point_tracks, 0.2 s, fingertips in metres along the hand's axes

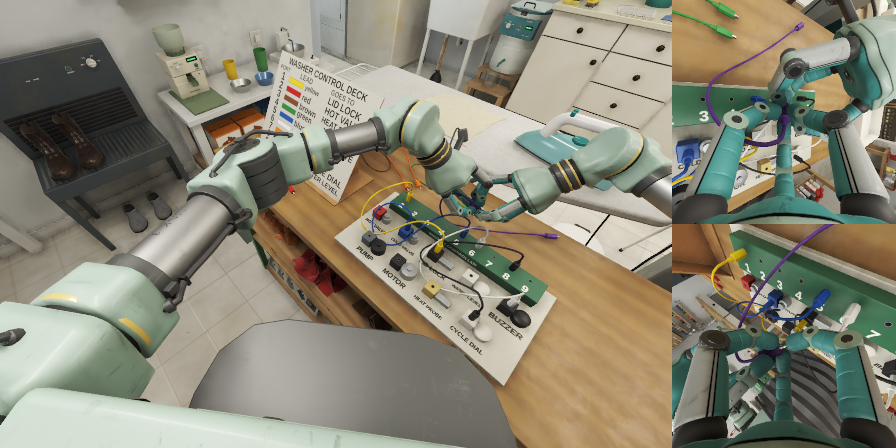R 307 -25 601, -70 38 60, 26 92 -29, 11, tips 0 -15 132, 11 5 132, -12 6 132. L 292 -43 583, 68 54 49, 72 -37 -59, 8, tips 0 13 146, 10 -6 146, -10 -6 146. Base. Camera 1408, 0 -63 -78
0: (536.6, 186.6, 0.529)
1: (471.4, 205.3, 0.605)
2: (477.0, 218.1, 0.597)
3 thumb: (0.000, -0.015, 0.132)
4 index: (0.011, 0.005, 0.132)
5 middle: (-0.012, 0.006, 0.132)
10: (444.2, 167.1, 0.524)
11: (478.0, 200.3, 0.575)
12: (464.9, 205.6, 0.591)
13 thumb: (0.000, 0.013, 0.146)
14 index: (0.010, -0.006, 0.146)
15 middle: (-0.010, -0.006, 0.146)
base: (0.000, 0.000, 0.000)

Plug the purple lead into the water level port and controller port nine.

0: (536.5, 186.5, 0.529)
1: (472.3, 207.5, 0.604)
2: (476.0, 215.7, 0.598)
3 thumb: (0.000, -0.011, 0.130)
4 index: (0.009, 0.003, 0.130)
5 middle: (-0.008, 0.001, 0.128)
10: (444.1, 167.2, 0.524)
11: (477.2, 200.6, 0.576)
12: (465.4, 205.4, 0.591)
13 thumb: (0.000, -0.005, 0.136)
14 index: (-0.012, 0.007, 0.130)
15 middle: (0.011, 0.006, 0.131)
base: (0.000, 0.000, 0.001)
